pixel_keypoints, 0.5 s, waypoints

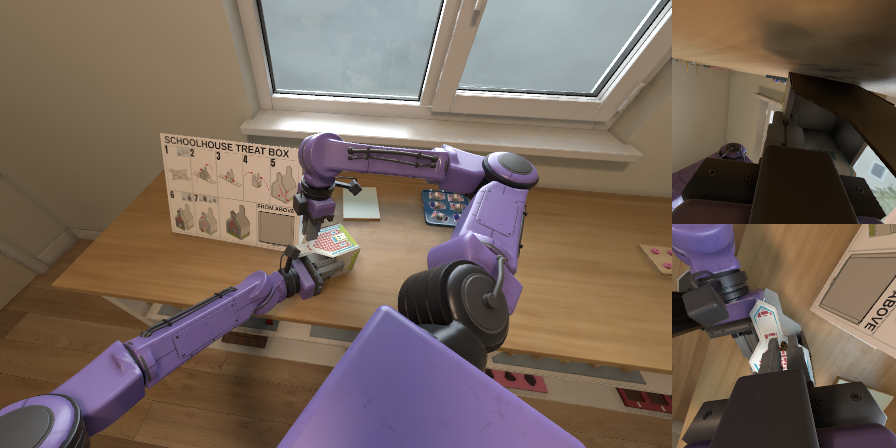R -64 21 607, -19 72 67, -48 -66 58, 12. L 4 105 646, 83 -21 52, -52 -65 56, 6. Base. Head -51 49. Camera 622, 0 -66 -75

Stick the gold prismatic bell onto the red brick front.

R475464463469528471466519459 L459581501499555499502563505 B500500500
